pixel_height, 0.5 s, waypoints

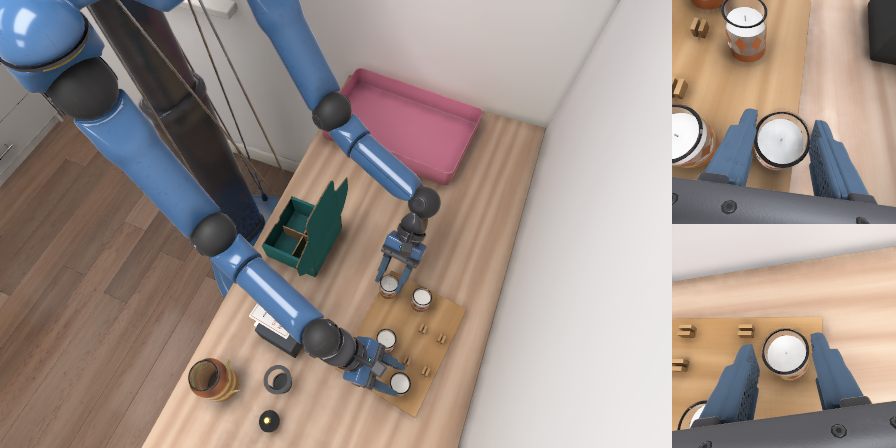R 68 1021 136, 66 71 -25, -35 0 -94, 46. L 75 1047 372, -36 71 -61, -86 0 51, 46. Base. Camera 1123, -5 89 46, 100 6 0

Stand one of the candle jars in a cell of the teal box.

R401380105500500500520 L389281076500500500490 B500500500
